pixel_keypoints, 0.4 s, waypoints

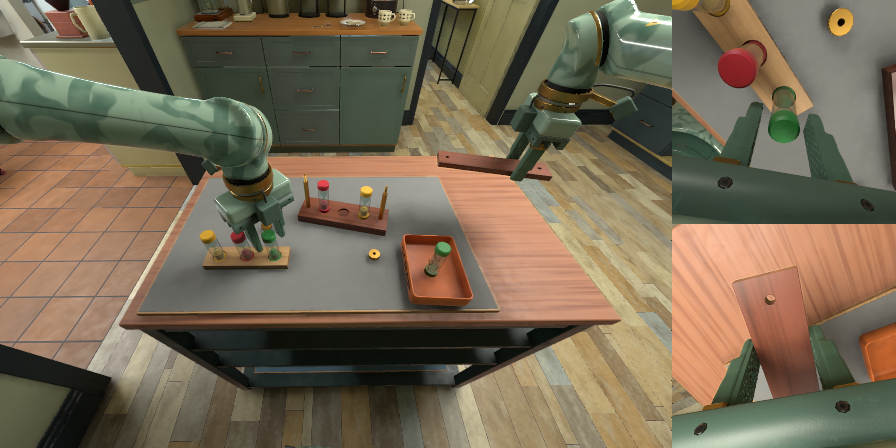R 362 -116 499, 0 67 74, -23 72 -65, 45. L -128 25 468, 0 67 75, 72 -52 46, 40. Camera 1233, 0 -67 -75

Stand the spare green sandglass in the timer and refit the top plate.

R717323498674401495681427502 L416445499440511488424525511
